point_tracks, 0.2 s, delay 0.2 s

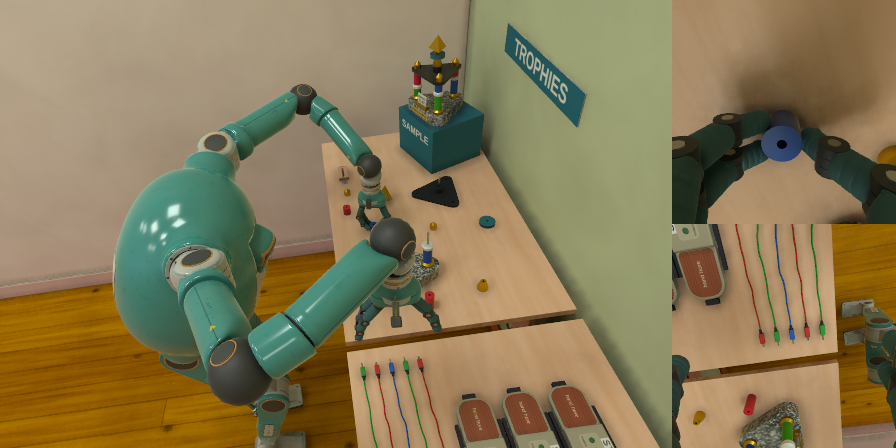R 117 197 888, 12 73 67, -99 8 9, 126, tips 0 -75 146, 12 74 147, -12 74 147. L 125 2 1525, 11 74 67, 94 13 -31, 18, tips 0 19 146, 12 -17 147, -12 -17 147. Base. Camera 1056, -11 -74 -66
0: (394.0, 285.9, 0.807)
1: (434.7, 324.0, 0.881)
2: (357.9, 328.6, 0.894)
3: (0.000, -0.075, 0.146)
4: (0.012, 0.074, 0.147)
5: (-0.012, 0.074, 0.147)
10: (370.7, 195.4, 1.445)
11: (378.6, 224.5, 1.519)
12: (367.3, 223.0, 1.531)
13: (0.000, 0.019, 0.146)
14: (0.012, -0.017, 0.147)
15: (-0.012, -0.017, 0.147)
base: (0.000, 0.000, 0.000)

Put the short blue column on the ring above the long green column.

0: (394.1, 285.8, 0.807)
1: (434.8, 323.9, 0.881)
2: (358.0, 328.5, 0.894)
10: (370.6, 194.0, 1.442)
11: (376.2, 223.0, 1.518)
12: (369.5, 222.1, 1.525)
13: (0.000, 0.008, 0.141)
14: (0.012, -0.009, 0.144)
15: (-0.012, -0.010, 0.144)
